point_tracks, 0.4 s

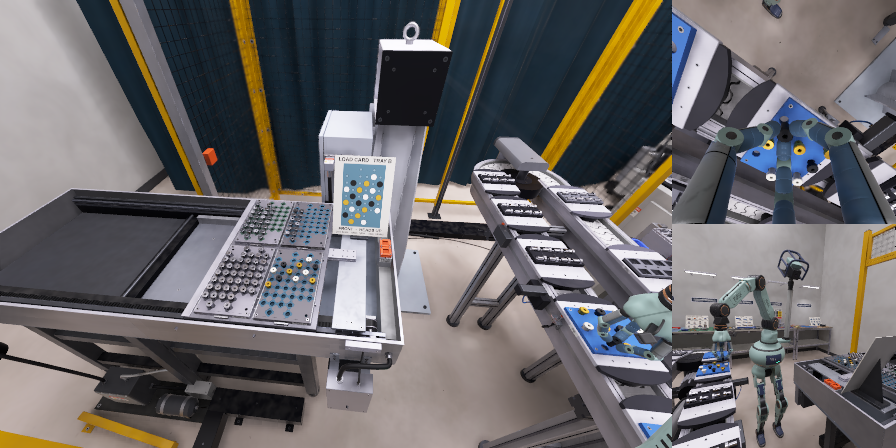R 633 262 551, 0 75 66, -1 -66 75, 13, tips 0 -13 146, 13 8 145, -13 8 146. Base. Camera 626, 0 -75 -66
0: (664.1, 312.4, 0.471)
1: (623.4, 347.3, 0.538)
2: (610.5, 332.3, 0.563)
3: (0.000, -0.013, 0.146)
4: (0.013, 0.008, 0.145)
5: (-0.013, 0.008, 0.146)
base: (0.000, 0.000, 0.000)

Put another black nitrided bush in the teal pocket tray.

0: (635.8, 297.5, 0.465)
1: (595.7, 331.6, 0.537)
2: (588.1, 322.8, 0.552)
3: (0.000, -0.001, 0.140)
4: (0.000, -0.001, 0.137)
5: (0.001, 0.000, 0.138)
